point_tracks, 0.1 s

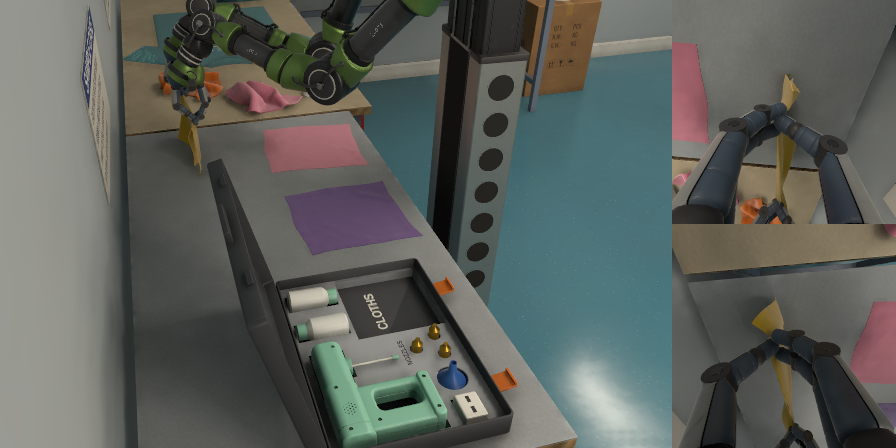R -413 -372 1864, 2 83 56, 96 -17 22, 0, tips 0 -14 143, 12 -5 144, -12 -4 144. L -365 -272 1715, 2 83 56, -96 17 -22, 0, tips 0 -2 142, 12 -5 148, -12 -10 143. Base. Camera 884, 0 -83 -56
0: (179.3, 46.5, 1.796)
1: (182.1, 89.2, 1.861)
2: (189.4, 88.3, 1.866)
3: (0.000, -0.014, 0.143)
4: (0.012, -0.005, 0.144)
5: (-0.012, -0.004, 0.144)
10: (184.6, 71.1, 1.648)
11: (187.5, 116.7, 1.712)
12: (195.5, 115.6, 1.717)
13: (0.000, -0.002, 0.142)
14: (0.012, -0.005, 0.148)
15: (-0.012, -0.010, 0.143)
base: (0.000, 0.000, 0.000)

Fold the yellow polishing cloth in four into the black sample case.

0: (183.6, 53.0, 1.809)
1: (185.9, 95.3, 1.874)
2: (193.2, 94.4, 1.879)
3: (0.000, 0.001, 0.137)
4: (0.012, -0.016, 0.138)
5: (-0.012, -0.015, 0.138)
10: (189.2, 78.6, 1.660)
11: (191.6, 123.5, 1.725)
12: (199.5, 122.5, 1.729)
13: (0.000, -0.016, 0.133)
14: (0.012, 0.015, 0.138)
15: (-0.012, -0.006, 0.142)
